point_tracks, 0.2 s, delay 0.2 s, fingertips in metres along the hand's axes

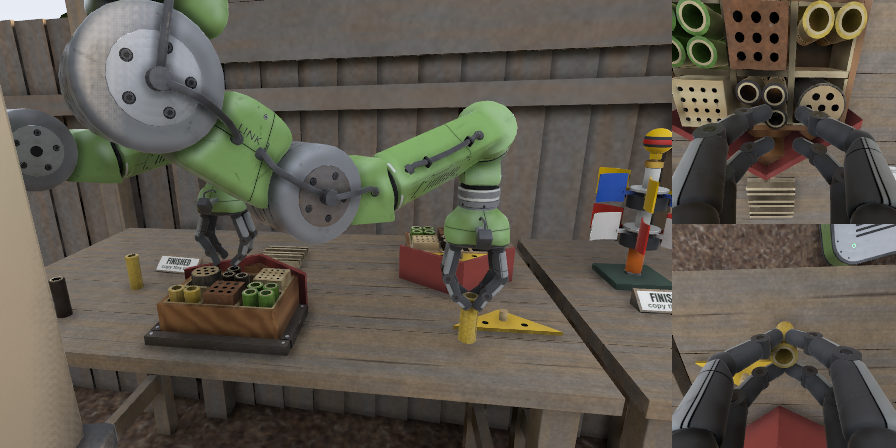R 215 115 654, 3 96 28, -99 -2 16, 1, tips 19 -8 147, 18 9 147, -18 7 146, -18 -7 147. L -214 63 814, 1 96 29, -99 -4 16, 21, tips 19 18 146, 18 -20 147, -18 -17 147, -18 17 146. Base. Camera 404, -2 -96 -29
0: (475.2, 223.1, 0.620)
1: (476.7, 295.6, 0.652)
2: (463.1, 294.9, 0.655)
3 thumb: (0.019, -0.008, 0.147)
4 index: (0.018, 0.009, 0.147)
5 middle: (-0.018, 0.007, 0.146)
6 ring: (-0.018, -0.007, 0.147)
10: (222.2, 195.7, 0.779)
11: (217.8, 254.1, 0.818)
12: (237.4, 255.2, 0.811)
13 thumb: (0.019, 0.018, 0.146)
14 index: (0.018, -0.020, 0.147)
15 middle: (-0.018, -0.017, 0.147)
16 ring: (-0.018, 0.017, 0.146)
base: (0.000, 0.000, 0.000)

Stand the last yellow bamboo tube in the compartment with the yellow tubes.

0: (459.6, 173.8, 0.615)
1: (461.4, 249.3, 0.647)
2: (448.4, 248.9, 0.650)
3 thumb: (0.019, -0.005, 0.146)
4 index: (0.018, 0.004, 0.145)
5 middle: (-0.018, 0.003, 0.145)
6 ring: (-0.018, -0.002, 0.145)
10: (182.6, 191.5, 0.816)
11: (180.5, 247.6, 0.854)
12: (199.3, 248.5, 0.847)
13 thumb: (0.019, 0.019, 0.146)
14 index: (0.018, -0.020, 0.146)
15 middle: (-0.018, -0.019, 0.147)
16 ring: (-0.018, 0.019, 0.146)
